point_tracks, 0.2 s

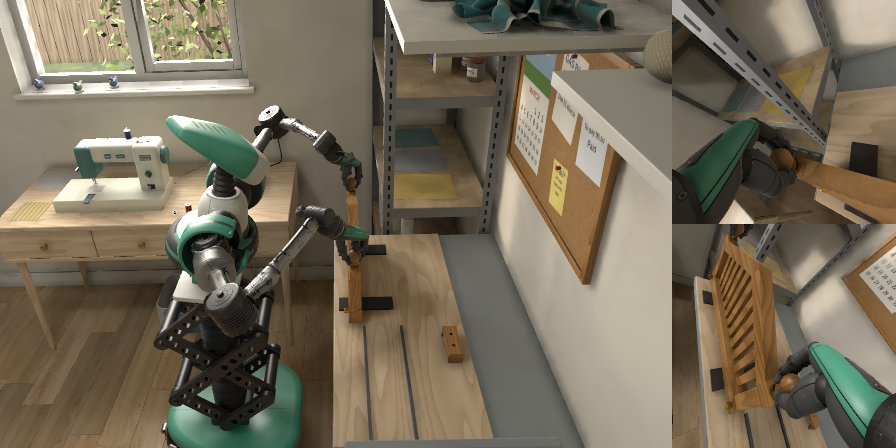R 47 98 1650, 13 86 49, 71 -43 56, 11, tips 15 33 124, 23 54 125, 5 63 125, -10 43 56, -22 42 51. L 55 -135 2028, 4 84 54, -71 40 -58, 15, tips 16 -29 124, 24 -58 125, 6 -60 125, -10 -42 56, -22 -42 51. Base. Camera 1185, -3 -85 -52
0: (346.4, 221.2, 1.591)
1: (347.7, 260.1, 1.641)
2: (355.1, 255.1, 1.658)
3: (0.015, 0.033, 0.124)
4: (0.023, 0.054, 0.125)
5: (0.005, 0.063, 0.125)
6: (-0.010, 0.043, 0.056)
7: (-0.022, 0.042, 0.051)
10: (349.9, 153.3, 1.963)
11: (347.2, 186.2, 2.018)
12: (354.2, 182.6, 2.038)
13: (0.016, -0.029, 0.124)
14: (0.024, -0.058, 0.125)
15: (0.006, -0.060, 0.125)
16: (-0.010, -0.042, 0.056)
17: (-0.022, -0.042, 0.051)
base: (0.000, 0.000, 0.000)

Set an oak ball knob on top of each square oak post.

0: (346.5, 221.3, 1.591)
1: (347.6, 260.3, 1.641)
2: (355.6, 255.0, 1.659)
4: (0.023, 0.057, 0.124)
5: (0.005, 0.064, 0.125)
7: (-0.021, 0.041, 0.051)
10: (350.0, 153.5, 1.964)
11: (347.1, 186.4, 2.018)
12: (354.5, 182.6, 2.039)
13: (0.016, -0.028, 0.124)
14: (0.024, -0.060, 0.125)
15: (0.006, -0.061, 0.125)
16: (-0.011, -0.043, 0.055)
17: (-0.021, -0.041, 0.051)
